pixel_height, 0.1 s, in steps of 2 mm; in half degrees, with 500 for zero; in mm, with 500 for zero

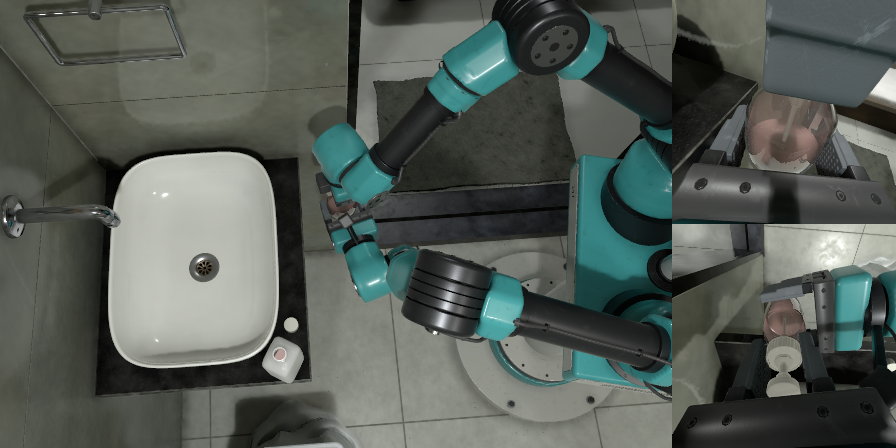R 4 1202 489, 1 100 1, 32 1 -95, 33. L 2 1282 496, -34 14 93, 94 0 34, 66. Camera 2077, -1 94 33, 100 1 0

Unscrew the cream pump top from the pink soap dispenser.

R341190437499494501495 L340201397501500500495
